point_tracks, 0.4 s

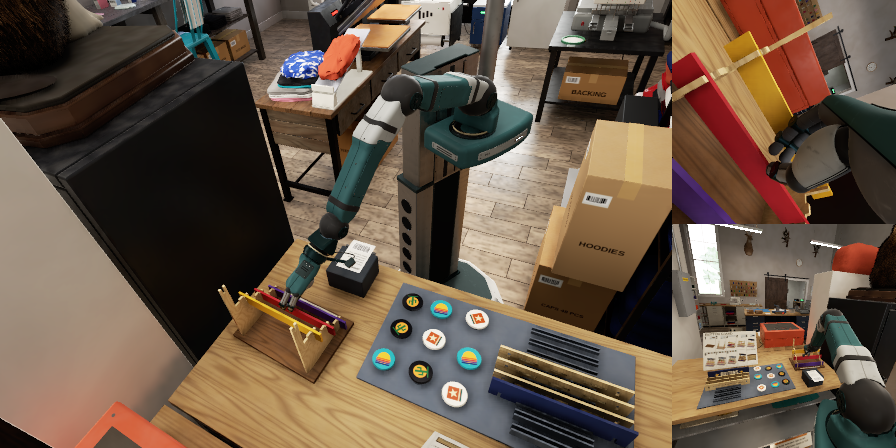R -117 210 1060, -33 72 61, -50 41 -76, 7, tips 15 37 123, 24 58 125, 7 59 125. Base. Camera 1845, -13 -72 -68
0: (303.4, 273.1, 0.987)
1: (293.6, 299.6, 1.070)
2: (287.8, 305.3, 1.050)
3: (0.015, 0.037, 0.123)
4: (0.024, 0.058, 0.125)
5: (0.007, 0.059, 0.125)
base: (0.000, 0.000, 0.000)

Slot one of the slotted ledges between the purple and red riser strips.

0: (316.6, 270.2, 0.972)
1: (307.0, 298.7, 1.053)
2: (299.8, 305.5, 1.028)
3: (0.015, 0.033, 0.124)
4: (0.024, 0.061, 0.126)
5: (0.007, 0.061, 0.126)
